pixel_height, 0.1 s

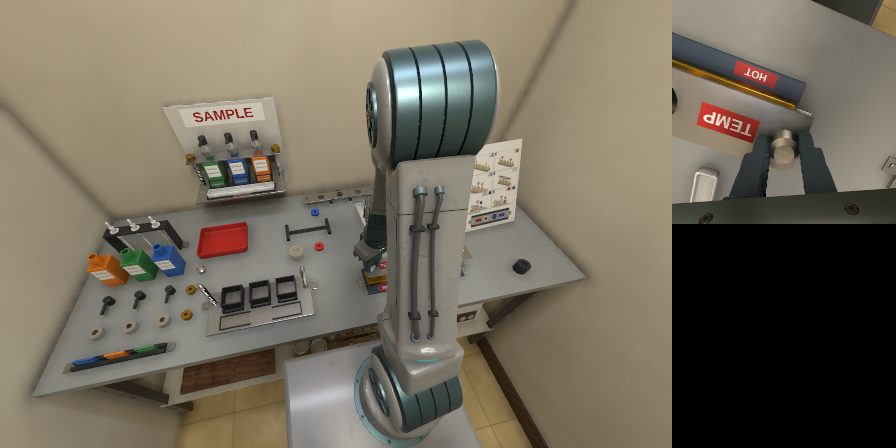R 103 638 402, 0 100 0, -79 0 -61, 24. Base. Head -12 49. Camera 735, 0 75 66, 100 0 0

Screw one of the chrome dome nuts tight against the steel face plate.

R371264096500505500476 B500500500
